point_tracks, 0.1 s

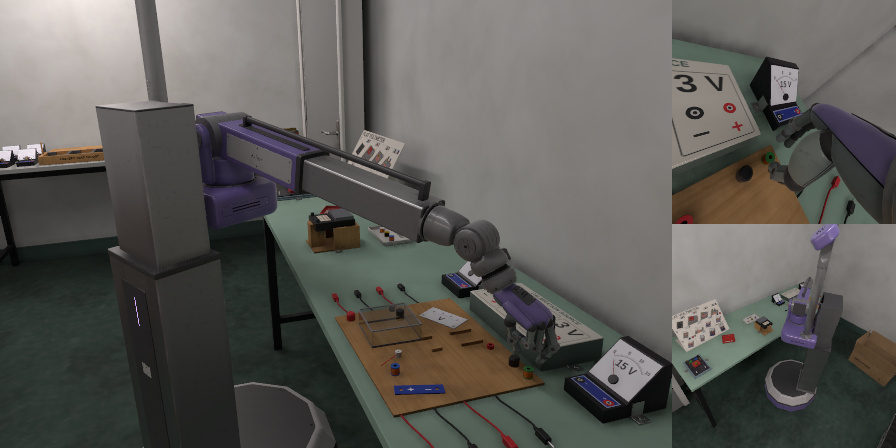R 361 238 998, 3 95 30, 74 18 -65, 30, tips 15 25 122, 23 70 123, 7 70 123, -8 31 78, -18 32 70. Base. Camera 606, -4 -95 -31
0: (534.0, 292.0, 0.961)
1: (516.0, 346.3, 1.014)
2: (542.2, 355.3, 0.981)
3: (0.015, 0.025, 0.122)
4: (0.023, 0.070, 0.123)
5: (0.007, 0.070, 0.123)
6: (-0.008, 0.031, 0.078)
7: (-0.018, 0.032, 0.070)
base: (0.000, 0.000, 0.000)

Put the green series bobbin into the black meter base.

0: (533.6, 293.5, 0.962)
1: (515.6, 347.7, 1.015)
2: (541.9, 356.8, 0.983)
